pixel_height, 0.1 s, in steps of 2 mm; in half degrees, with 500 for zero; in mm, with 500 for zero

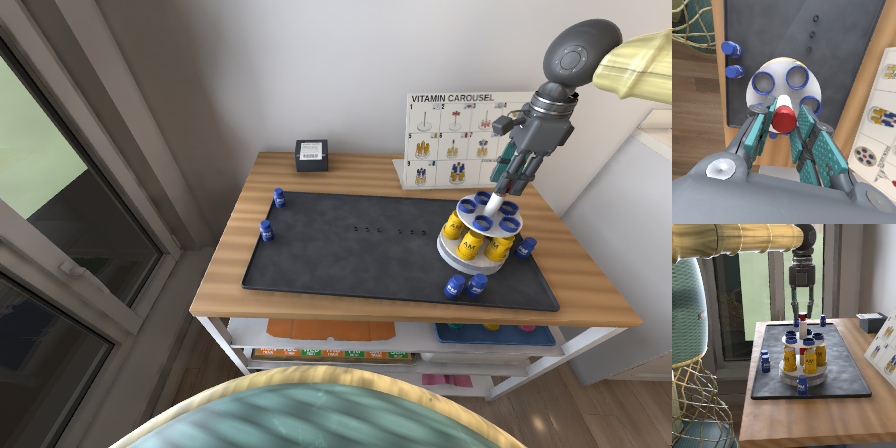R 364 337 460, 0 100 1, 21 -1 98, 29. Camera 1371, 0 71 70, 100 0 0

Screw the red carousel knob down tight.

R507180517500551500496
